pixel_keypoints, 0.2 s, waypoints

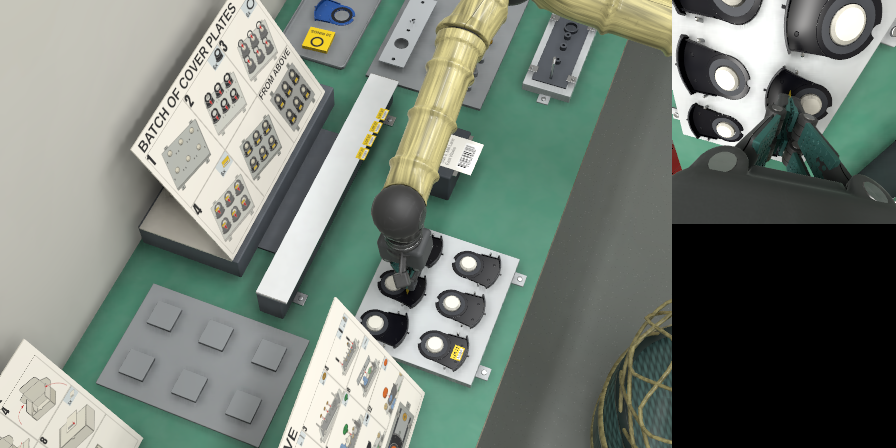R 135 89 1921, 15 47 87, -91 -27 30, 0. Base. Camera 1716, -4 -54 -84

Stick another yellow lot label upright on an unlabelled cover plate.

R567525499579574499569569499 B500500500
